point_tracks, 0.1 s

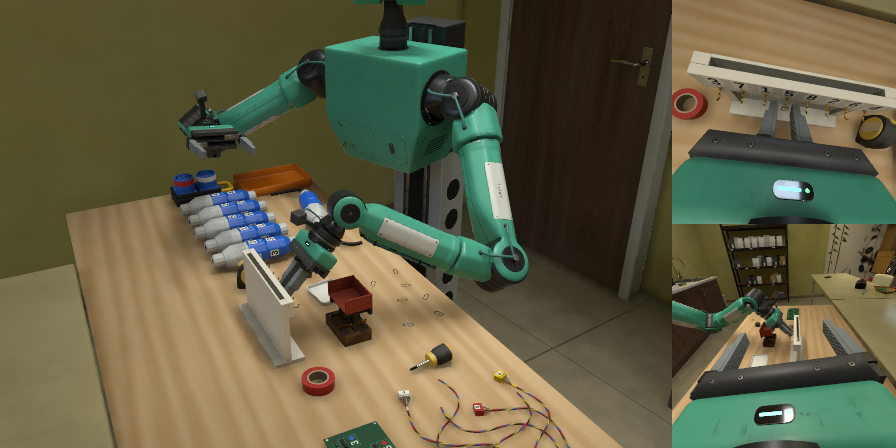R -248 -165 1511, 50 43 -75, -86 12 -50, 110. L -107 135 1347, -61 79 8, -41 -40 82, 19. Camera 814, -3 -90 -44
0: (208.1, 133.6, 1.602)
1: (252.8, 149.0, 1.544)
2: (199.3, 152.9, 1.479)
10: (318.5, 242.9, 1.338)
11: (279.4, 284.7, 1.363)
12: (286.1, 293.9, 1.331)

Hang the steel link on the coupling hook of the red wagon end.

0: (208.1, 133.6, 1.601)
1: (252.8, 149.1, 1.543)
2: (199.3, 153.0, 1.479)
10: (318.6, 243.1, 1.337)
11: (279.7, 285.2, 1.361)
12: (285.9, 293.8, 1.331)
